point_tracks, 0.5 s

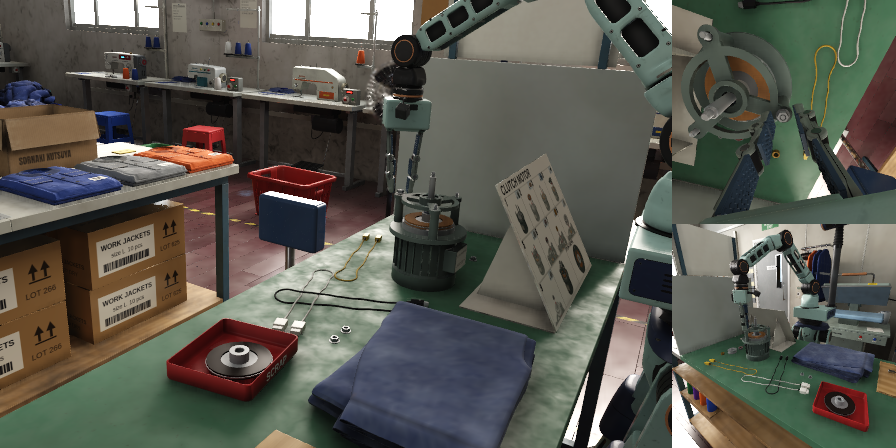R 144 -92 1310, -5 95 31, -100 -3 -5, 28. Base. Camera 520, 5 -95 -31
0: (404.2, 127.3, 1.272)
1: (410.5, 181.8, 1.311)
2: (388.9, 181.0, 1.308)
base: (0.000, 0.000, 0.000)

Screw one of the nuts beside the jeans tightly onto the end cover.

0: (404.3, 127.5, 1.273)
1: (403.9, 181.3, 1.313)
2: (395.6, 181.7, 1.307)
